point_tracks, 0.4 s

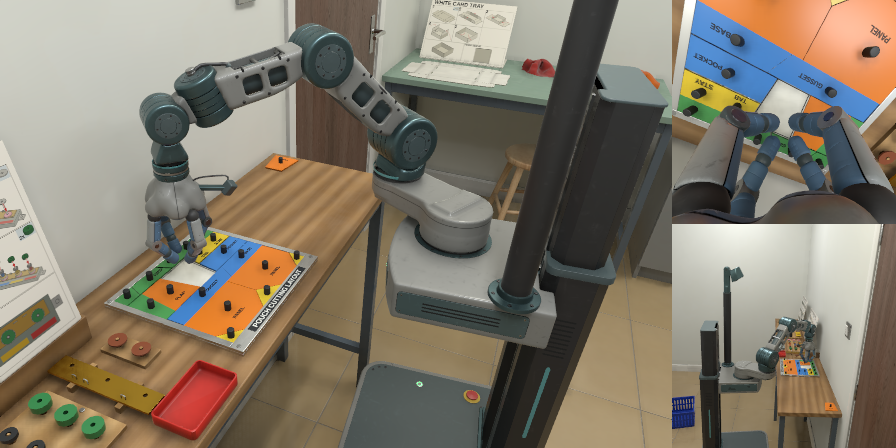R -291 50 978, -4 85 53, -65 38 -66, 22, tips 0 -21 157, 21 0 158, 0 20 157, -20 0 158. Base. Camera 634, 3 -85 -53
0: (173.8, 193.6, 0.915)
1: (190.9, 244.7, 0.992)
2: (172.2, 253.9, 0.964)
3: (0.000, -0.021, 0.157)
4: (0.021, 0.000, 0.158)
5: (0.000, 0.020, 0.157)
6: (-0.020, 0.000, 0.158)
base: (0.000, 0.000, 0.000)

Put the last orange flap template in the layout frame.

0: (204.2, 164.9, 1.014)
1: (218.4, 213.8, 1.090)
2: (200.9, 220.6, 1.065)
4: (0.020, 0.000, 0.157)
5: (0.000, 0.020, 0.158)
